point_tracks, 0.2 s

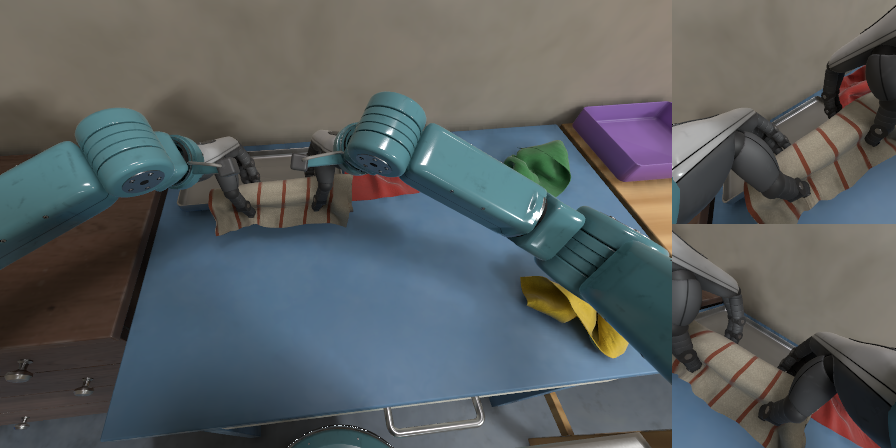R -37 -66 536, -31 58 75, -16 -81 56, 42, tips 15 6 124, 21 63 126, 4 63 126. L -142 -56 529, 31 53 79, 5 82 -57, 42, tips 16 -5 124, 21 -62 126, 4 -63 127. Base. Head -6 54. Camera 1261, 0 -58 -81
0: (334.7, 127.0, 0.445)
1: (315.4, 198.2, 0.518)
2: (310.9, 171.0, 0.553)
3: (0.015, 0.006, 0.124)
4: (0.021, 0.063, 0.126)
5: (0.004, 0.063, 0.126)
10: (205.3, 136.1, 0.435)
11: (248.4, 204.1, 0.512)
12: (252.4, 176.0, 0.547)
13: (0.016, -0.005, 0.124)
14: (0.021, -0.062, 0.126)
15: (0.004, -0.063, 0.127)
base: (0.000, 0.000, 0.000)
head: (-0.100, 0.948)

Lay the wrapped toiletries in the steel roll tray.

0: (323.7, 116.7, 0.460)
1: (305.9, 184.0, 0.537)
2: (302.9, 164.3, 0.564)
3: (0.015, 0.018, 0.124)
4: (0.021, 0.058, 0.125)
5: (0.004, 0.060, 0.125)
10: (197.7, 125.2, 0.449)
11: (241.3, 189.5, 0.530)
12: (244.6, 169.1, 0.557)
13: (0.015, -0.016, 0.124)
14: (0.021, -0.056, 0.124)
15: (0.004, -0.058, 0.125)
